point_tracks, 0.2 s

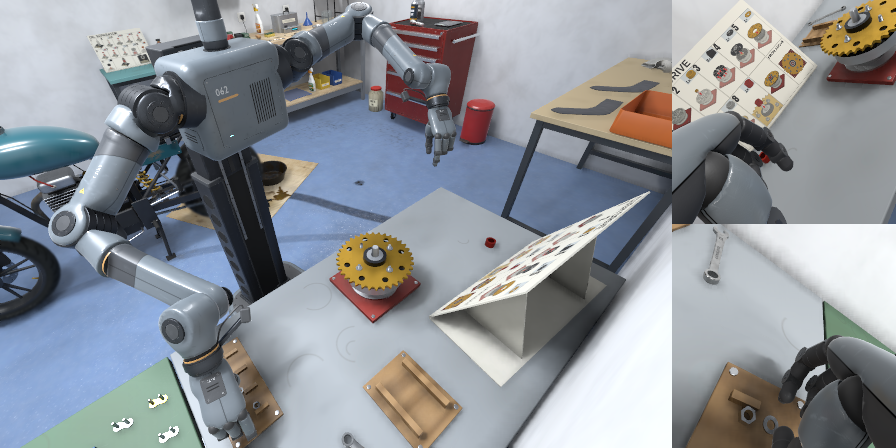R -177 363 587, 6 76 65, 45 56 -69, 9, tips 17 28 107, 26 65 109, 6 43 75, -13 40 66. L 299 -210 952, 6 75 65, -18 -64 75, 36, tips 17 -10 124, 27 -82 125, 6 -44 75, -13 -40 67. Base. Camera 668, -6 -75 -66
0: (222.6, 389.8, 0.509)
1: (239.5, 408.2, 0.597)
2: (243.2, 423.6, 0.577)
3: (0.017, 0.028, 0.107)
4: (0.026, 0.065, 0.109)
5: (0.006, 0.043, 0.075)
6: (-0.013, 0.040, 0.066)
10: (439.3, 115.8, 0.873)
11: (429.2, 150.0, 0.973)
12: (436.8, 158.7, 0.931)
13: (0.017, -0.010, 0.124)
14: (0.027, -0.082, 0.125)
15: (0.006, -0.044, 0.075)
16: (-0.013, -0.040, 0.067)
base: (0.000, 0.000, 0.000)

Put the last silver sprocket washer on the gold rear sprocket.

0: (223.3, 390.2, 0.511)
1: (240.0, 408.4, 0.599)
2: (243.8, 423.9, 0.579)
3: (0.016, 0.028, 0.107)
4: (0.025, 0.065, 0.109)
5: (0.006, 0.043, 0.074)
10: (439.3, 115.8, 0.873)
11: (429.2, 150.1, 0.973)
12: (436.7, 158.7, 0.931)
13: (0.016, -0.010, 0.124)
14: (0.026, -0.082, 0.125)
